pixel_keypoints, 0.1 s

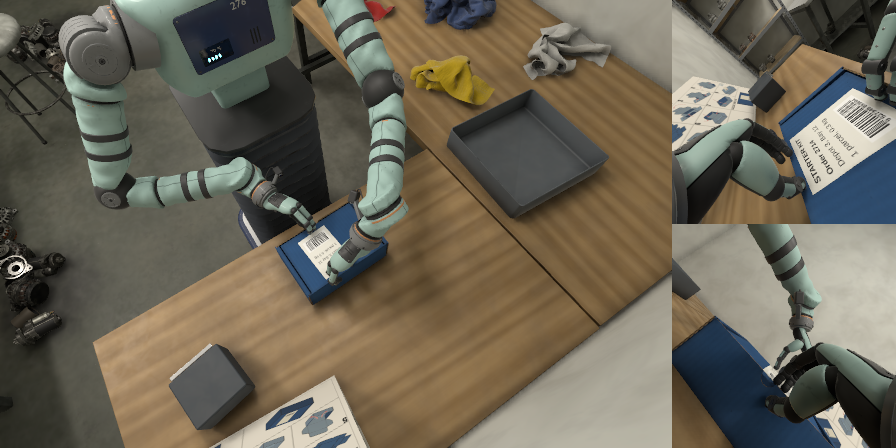R -65 8 896, 58 71 41, 51 8 -86, 14, tips 13 25 104, 18 52 105, 4 52 104. L 16 100 826, 5 45 89, 73 -63 27, 28, tips 13 -19 105, 18 -60 106, 3 -60 105. Base. Camera 1710, -6 -45 -89

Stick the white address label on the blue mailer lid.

R440449498470504496474506502t500503500i500500500m500499501 L504535500515554501497579499t500500500i500500500m500500500 B500500500
